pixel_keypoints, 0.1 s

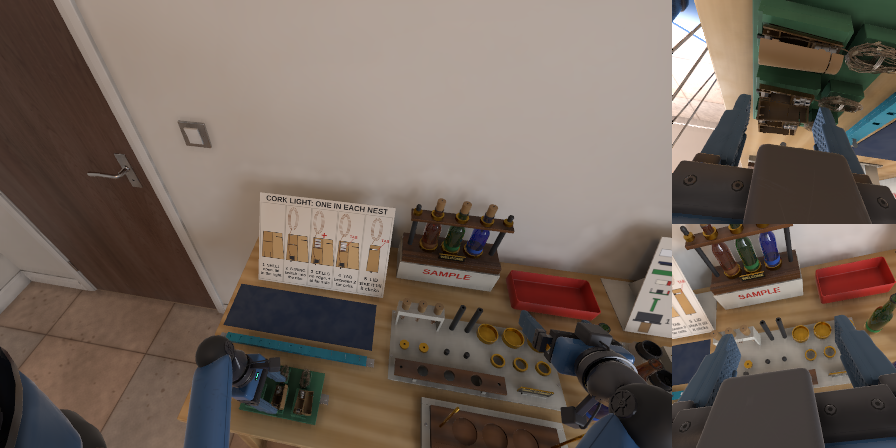R 399 183 600, 15 -20 97, 98 13 -12, 94. L -153 421 820, 44 67 59, 18 -71 68, 63. Base. Camera 946, 0 -68 -73

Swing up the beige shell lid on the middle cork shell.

R757709500 L415723481437738479432765512
